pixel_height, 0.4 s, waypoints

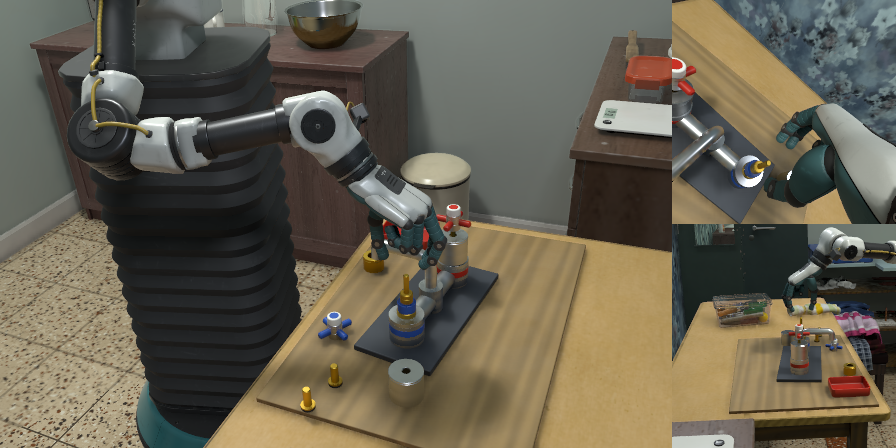R 61 515 798, 0 100 0, 94 0 -35, 45, tips 15 16 125, 24 77 125, 6 76 125, -10 40 66, -21 39 60. Base. Camera 682, -3 50 87, 100 7 0

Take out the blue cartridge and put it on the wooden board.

R404281120500500500489t500507500i500496500m500496500r500500500l500500499 B500500500
